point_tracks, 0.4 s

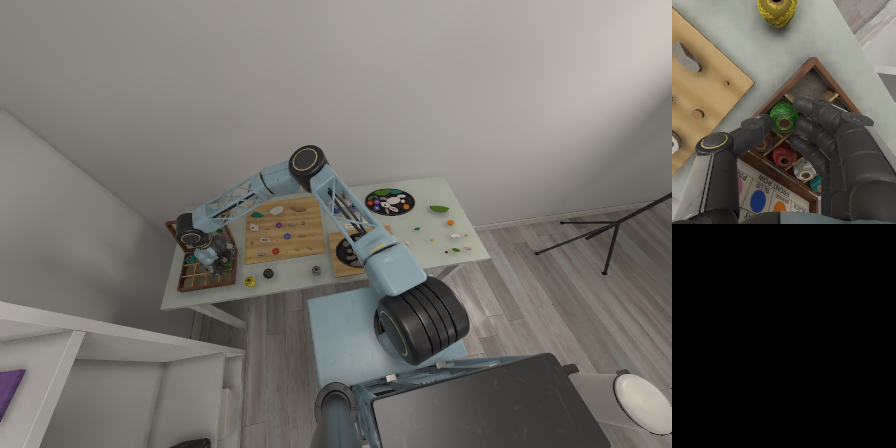R -496 169 994, 0 55 84, -62 65 -43, 30, tips 0 -27 176, 30 20 177, 0 27 179, -30 20 177. Base. Head -12 57. Camera 987, 0 -54 -84
0: (210.7, 248.7, 0.893)
1: (227.9, 257.0, 1.004)
2: (218.5, 265.2, 0.983)
3: (0.000, -0.027, 0.176)
4: (0.030, 0.020, 0.177)
5: (0.000, 0.027, 0.179)
6: (-0.030, 0.020, 0.177)
base: (0.000, 0.000, 0.000)
head: (-0.204, 0.998)

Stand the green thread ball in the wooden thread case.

0: (210.8, 249.0, 0.894)
1: (228.0, 257.1, 1.006)
2: (218.5, 265.3, 0.984)
3: (0.000, -0.028, 0.176)
5: (0.000, 0.028, 0.179)
